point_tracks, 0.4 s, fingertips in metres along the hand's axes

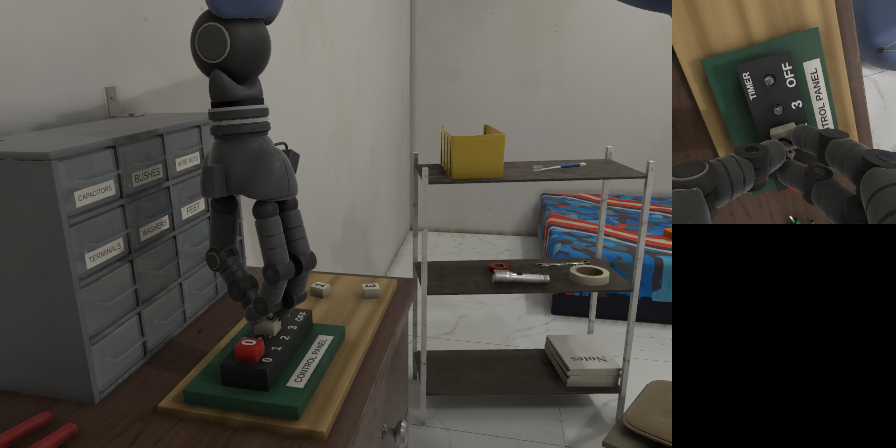R -81 84 598, 8 98 21, 81 6 -58, 0, tips 0 -10 176, 15 15 179, -15 5 175. Base. Camera 343, -4 -96 -28
0: (246.5, 190.3, 0.573)
1: (252.1, 299.9, 0.603)
2: (265.8, 302.6, 0.592)
3 thumb: (0.000, -0.010, 0.176)
4 index: (0.015, 0.015, 0.179)
5 middle: (-0.015, 0.005, 0.175)
base: (0.000, 0.000, 0.000)

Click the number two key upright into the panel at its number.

0: (246.8, 194.0, 0.573)
1: (252.4, 303.4, 0.604)
2: (266.1, 306.1, 0.592)
3 thumb: (0.000, -0.002, 0.172)
4 index: (0.015, 0.005, 0.175)
5 middle: (-0.015, 0.004, 0.175)
